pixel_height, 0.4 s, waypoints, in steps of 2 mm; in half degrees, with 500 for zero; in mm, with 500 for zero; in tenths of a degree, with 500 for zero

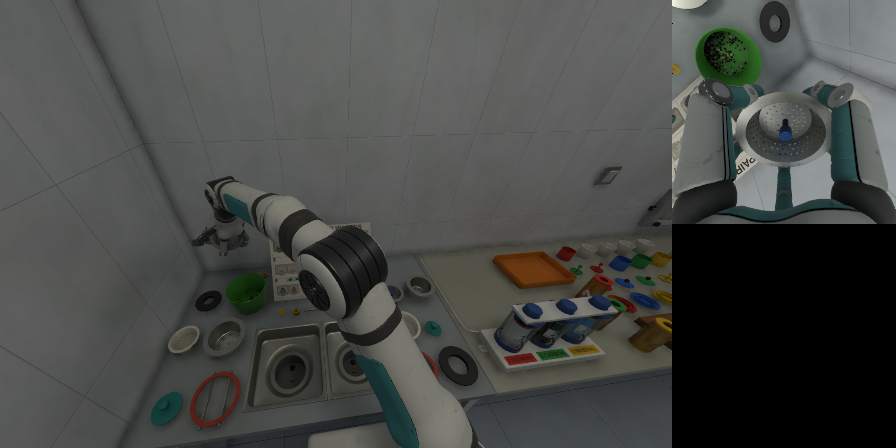R -365 473 593, -35 87 35, -9 -40 91, 83, tips 0 -50 146, 42 -14 146, 29 39 146, -29 40 147, -43 -14 146. Base. Camera 1648, 0 57 82, 100 0 0

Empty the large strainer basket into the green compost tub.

R274249564492502492485t500504499i493504499m495493499r504495499l508502498 B500500500
